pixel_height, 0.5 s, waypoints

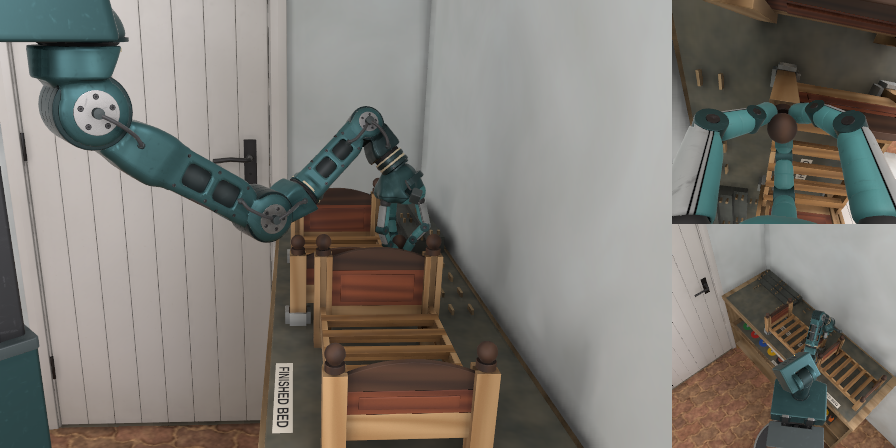R 132 406 1161, 3 100 -3, -96 4 29, 16, tips 0 -17 151, 12 7 151, -16 9 150. Base. Camera 580, 1 30 95, 100 -2 0

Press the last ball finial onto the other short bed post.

R398242179499500501485t500517491i477486484m523486486 B500500500
